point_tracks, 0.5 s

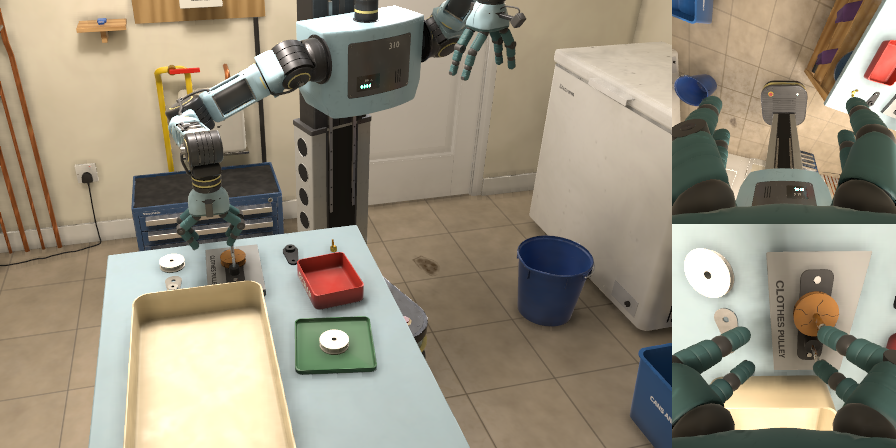R -264 39 1428, -1 86 51, 98 -9 17, 56, tips 19 -36 118, 19 36 119, -19 36 118, -19 -37 119. L 311 -334 1406, 0 86 52, -84 28 -47, 112, tips 19 66 131, 19 -66 131, -19 -66 131, -19 66 131. Base. Camera 859, 0 -86 -52
0: (206.8, 191.9, 1.367)
1: (193.8, 243.1, 1.421)
2: (229.7, 239.6, 1.435)
3: (0.019, -0.036, 0.118)
4: (0.019, 0.036, 0.119)
5: (-0.019, 0.036, 0.118)
6: (-0.019, -0.037, 0.119)
10: (488.9, 7.1, 1.344)
11: (458.7, 70.7, 1.375)
12: (504.5, 59.9, 1.436)
13: (0.019, 0.066, 0.131)
14: (0.019, -0.066, 0.131)
15: (-0.019, -0.066, 0.131)
16: (-0.019, 0.066, 0.131)
base: (0.000, 0.000, 0.000)

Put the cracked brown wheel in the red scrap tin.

0: (225.2, 187.5, 1.385)
1: (212.2, 238.2, 1.440)
2: (247.5, 234.4, 1.453)
3: (0.019, -0.036, 0.119)
4: (0.019, 0.036, 0.118)
6: (-0.019, -0.036, 0.118)
10: (488.8, 7.1, 1.344)
11: (458.6, 70.7, 1.375)
12: (504.4, 60.0, 1.436)
